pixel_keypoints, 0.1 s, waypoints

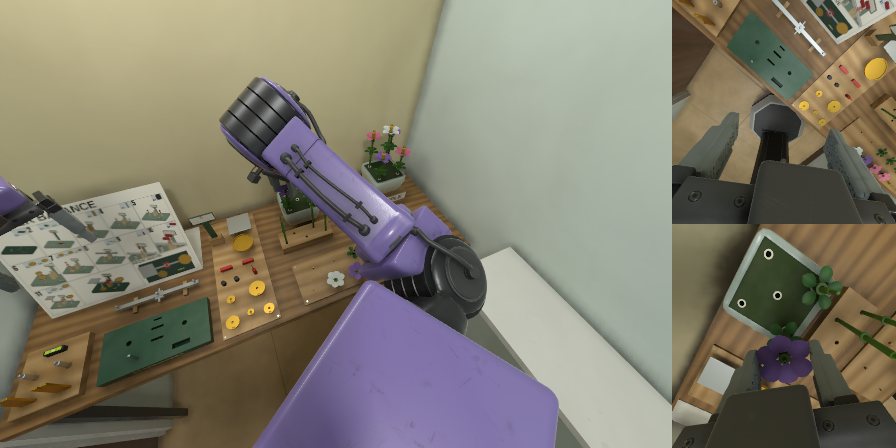R -167 -113 799, 4 55 84, 92 32 -25, 53. L -443 49 374, 0 61 79, 57 -65 50, 94. Base. Head -55 52. Camera 730, 0 -61 -79

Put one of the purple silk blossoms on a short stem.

R440406501438442502459453499 L128467501 B500500500 E501500
